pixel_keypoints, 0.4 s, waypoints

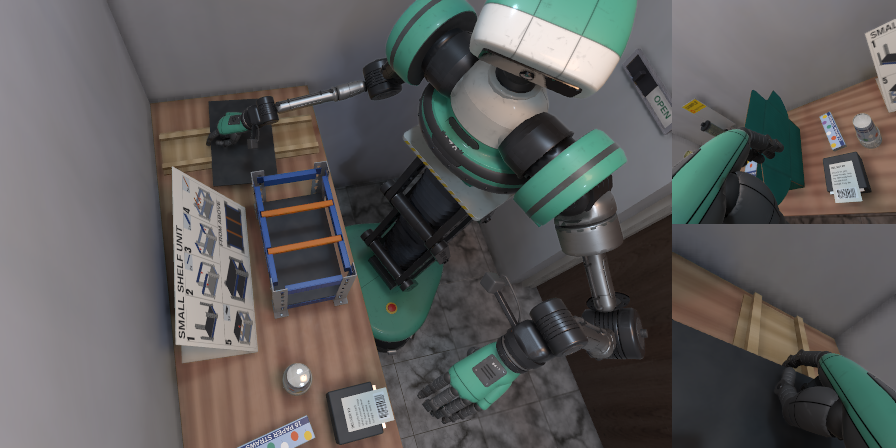R -331 -248 1403, -20 38 90, -97 -21 -12, 0, tips 33 78 94, 29 110 121, 5 40 64, -9 38 59, -22 38 55. L 198 264 778, -10 40 91, 80 -50 31, 96, tips 15 12 123, 21 -106 124, 4 -106 125, -13 -107 122, -28 -104 102. Base. Camera 1228, 10 -40 -91

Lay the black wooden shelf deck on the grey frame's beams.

R413344508415379507410376507t500500500i499497501m500500501r500500500l500500500 L639714500 B500500500
